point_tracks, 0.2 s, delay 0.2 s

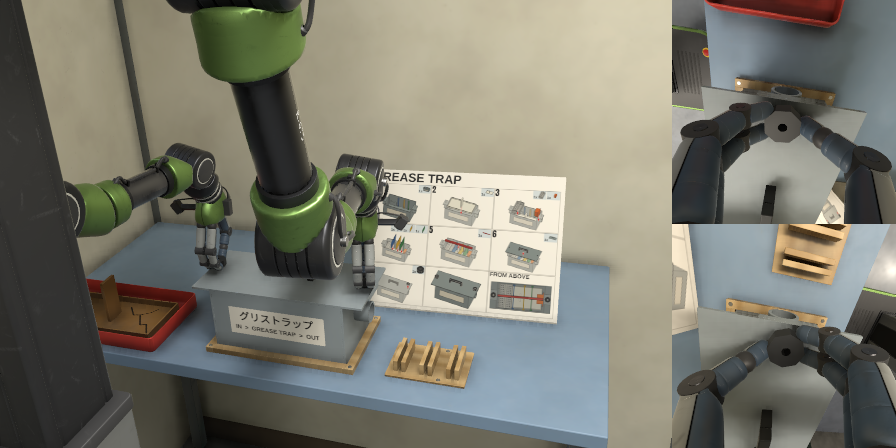R 55 101 1373, 6 93 37, -4 37 -93, 22, tips 0 -20 144, 12 19 146, -12 19 146. L -243 72 1476, 4 92 38, 28 -38 88, 22, tips 0 20 144, 12 -18 145, -12 -20 146. Base. Camera 831, -6 -91 -42
0: (361.0, 217.7, 1.328)
1: (363.7, 271.3, 1.392)
2: (363.6, 281.1, 1.353)
3: (0.000, -0.020, 0.144)
4: (0.012, 0.019, 0.146)
5: (-0.012, 0.019, 0.146)
10: (210.6, 203.6, 1.430)
11: (221.0, 253.9, 1.495)
12: (212.4, 262.5, 1.458)
13: (0.000, 0.020, 0.144)
14: (0.012, -0.018, 0.145)
15: (-0.012, -0.020, 0.146)
base: (0.000, 0.000, 0.000)

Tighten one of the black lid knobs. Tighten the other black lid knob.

0: (361.0, 217.1, 1.328)
1: (363.6, 271.4, 1.389)
2: (363.9, 279.9, 1.355)
3: (0.000, -0.021, 0.144)
4: (0.012, 0.021, 0.146)
5: (-0.012, 0.020, 0.146)
10: (210.5, 203.0, 1.430)
11: (220.3, 254.0, 1.492)
12: (213.3, 261.3, 1.460)
13: (0.000, 0.021, 0.144)
14: (0.012, -0.019, 0.145)
15: (-0.012, -0.021, 0.146)
